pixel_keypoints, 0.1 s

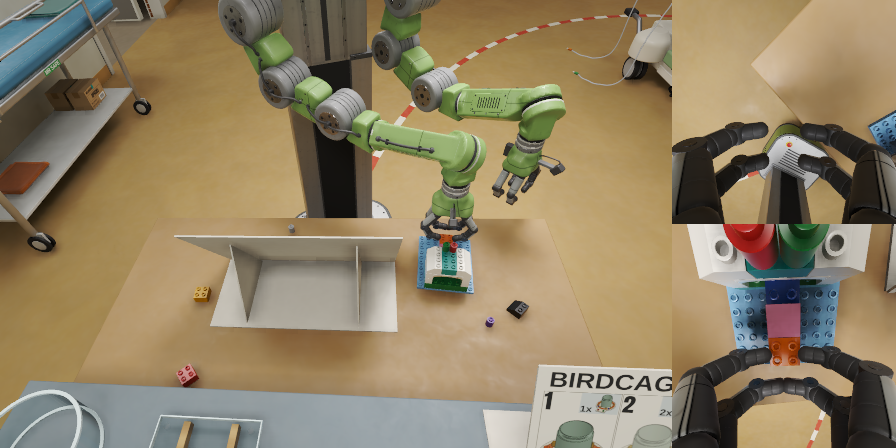R 276 28 1003, 7 69 72, -98 -8 18, 25, tips 18 -19 131, 18 22 131, -18 5 130, -18 -6 130. L 451 -78 1031, 7 68 73, -73 54 -43, 30, tips 18 23 131, 18 -23 131, -18 -23 131, -18 23 130. Base. Camera 802, -7 -68 -73

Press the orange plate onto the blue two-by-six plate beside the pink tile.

R615463500615515501602514499t500509496i500486494m500488492r500512493 L686397500667462498680444501i500500500m500501500r500499500 B500500500
